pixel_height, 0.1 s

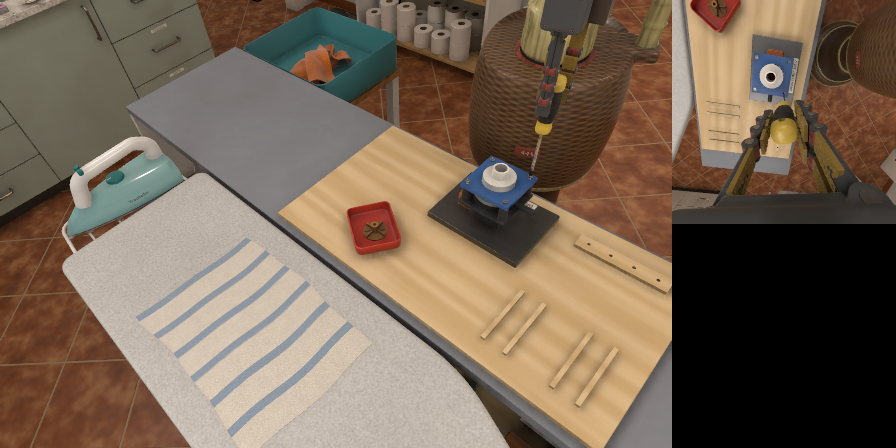R 275 457 629, 0 100 0, 57 -1 82, 31. Camera 747, -9 75 66, 99 12 0

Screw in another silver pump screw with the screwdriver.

R547096288500528500490
